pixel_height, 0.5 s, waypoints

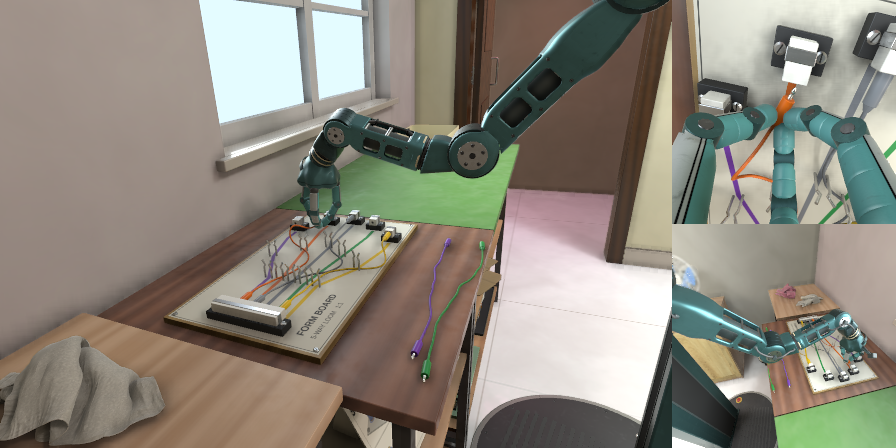R -63 360 936, -7 100 4, 72 8 -69, 5, tips 0 -16 152, 8 4 152, -7 4 152. Base. Camera 400, -2 37 93, 100 7 0

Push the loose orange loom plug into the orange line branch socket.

R322216050505473506495t500507497i499496499m502495498 B500500500
